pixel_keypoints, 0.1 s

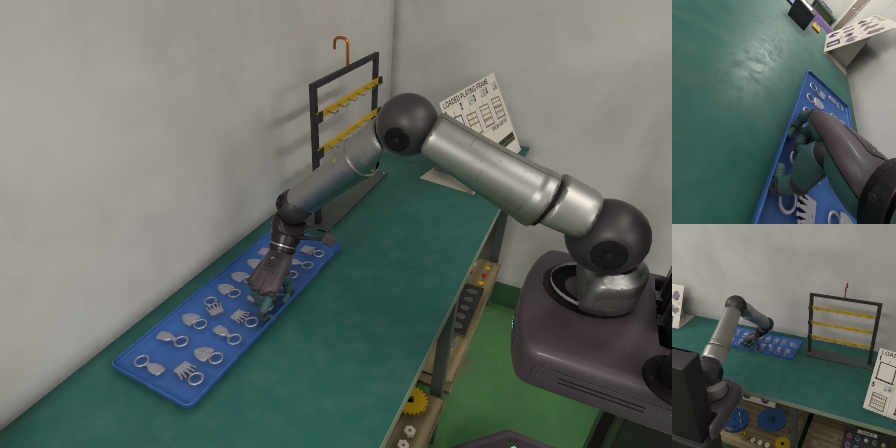R -128 193 1031, 1 84 53, -48 47 -74, 27, tips 15 18 107, 16 76 108, 6 44 74, -10 40 66, -21 39 60. Base. Camera 1496, -1 -84 -54

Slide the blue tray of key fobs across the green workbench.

R438566499449619501435641497t501500501i500500500m500500500r500500500l500500500 B500500500
